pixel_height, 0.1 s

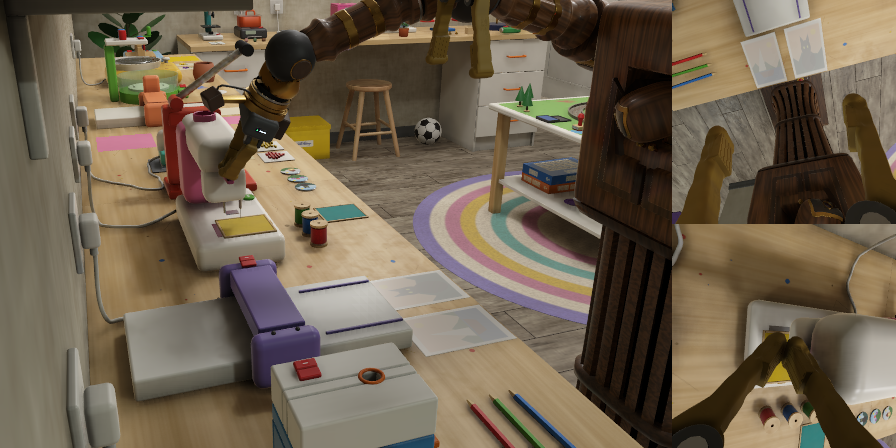R -163 321 1009, -48 86 19, -18 -31 93, 0. L 158 134 881, 0 100 0, -34 0 94, 100. Camera 497, 0 38 93, 100 -1 0

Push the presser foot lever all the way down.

R228180155500500501500 L457061363
